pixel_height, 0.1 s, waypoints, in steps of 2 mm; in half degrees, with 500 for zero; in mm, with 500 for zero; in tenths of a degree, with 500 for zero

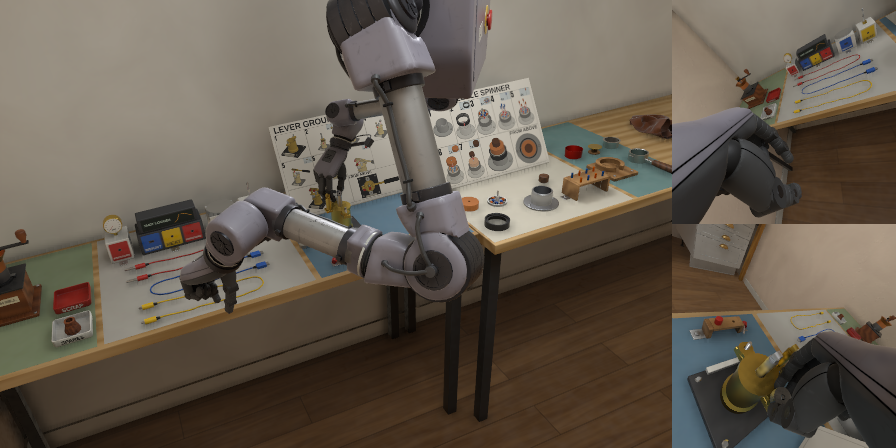R -65 783 1477, 0 100 0, -63 0 -78, 16, tips 17 31 124, 22 61 124, 5 62 124, -11 40 62, -27 38 56. L -263 639 820, 0 100 0, 79 0 -62, 14, tips 15 -26 124, 22 -66 126, 5 -44 74, -11 -40 66, -27 -38 59. Base. Camera 1669, -4 51 86, 100 8 0

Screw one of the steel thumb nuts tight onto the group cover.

R333195444500567500486t502526490i499491497m500488496r500501496l500500498 L219302515500500500501t500500500i500500500m500500499r500500499l500500500 B500500500
